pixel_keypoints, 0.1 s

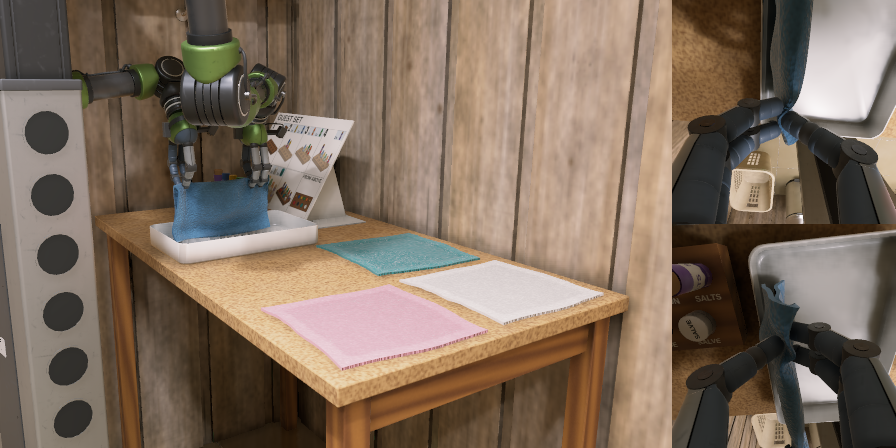R -195 -101 1503, 0 98 22, 56 18 -81, 1, tips 0 -8 142, 12 9 145, -12 10 145. L -336 -93 1406, -1 97 24, 56 20 -81, 0, tips 0 6 142, 12 -9 145, -12 -9 145. Base. Camera 1167, 1 -97 -22

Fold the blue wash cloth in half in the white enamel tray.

R420363490421439488423440492t500508496i500492497m500492497 L349357488353440489350438489t500491496i500508497m500508497 B500500500
